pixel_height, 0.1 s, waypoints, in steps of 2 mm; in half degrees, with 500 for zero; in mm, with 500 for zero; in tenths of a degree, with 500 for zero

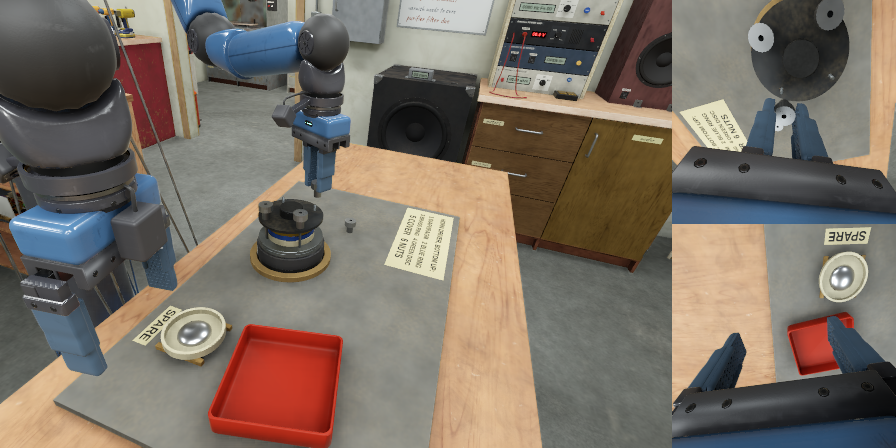R -174 258 244, 0 100 0, 18 0 98, 94. L -13 277 596, 1 100 0, -68 1 73, 22. Base. Camera 1287, 4 52 85, 100 -7 0

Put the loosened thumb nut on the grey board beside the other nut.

R128311514 L330169501501561501478 B501499500
